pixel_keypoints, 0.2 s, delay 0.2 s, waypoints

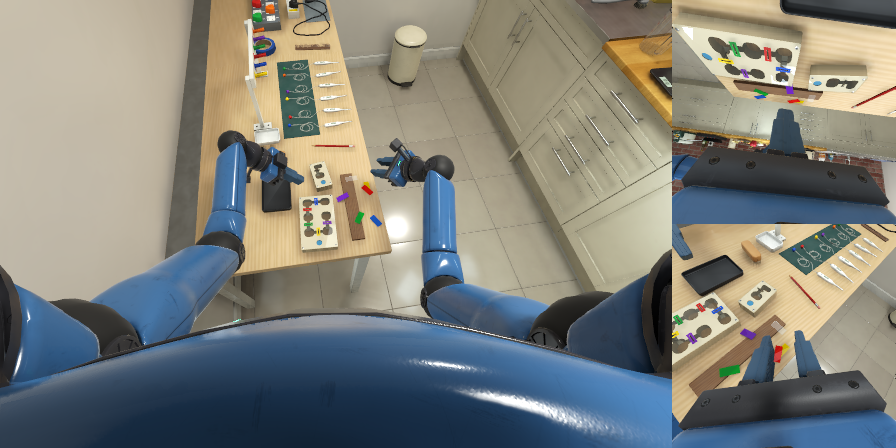R 135 -178 886, -54 -20 82, 49 -86 12, 31. L -118 -140 886, 69 30 66, -2 -90 44, 0. Camera 891, 0 -43 -90

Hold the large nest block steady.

R570423521535422504545407514 L430407500462429500462436500
